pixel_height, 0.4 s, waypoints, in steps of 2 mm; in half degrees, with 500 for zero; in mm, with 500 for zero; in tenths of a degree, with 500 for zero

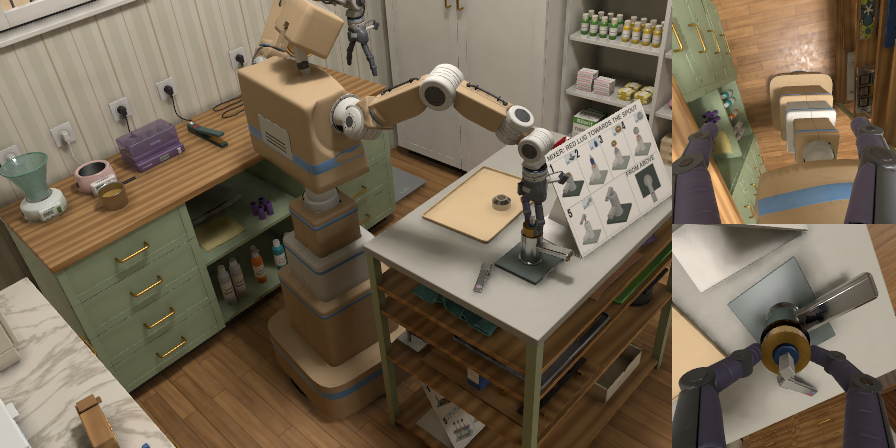R 370 1057 1372, -1 100 -1, 13 -1 -99, 39, tips 0 -27 145, 0 29 146. L -33 887 2153, 0 100 0, 57 0 -82, 126, tips 0 75 146, 0 -74 147. Base. Camera 2035, -8 58 81, 99 14 0

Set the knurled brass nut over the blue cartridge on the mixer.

R531224488500534500485t500543476i500440458 L360066574 B500500500
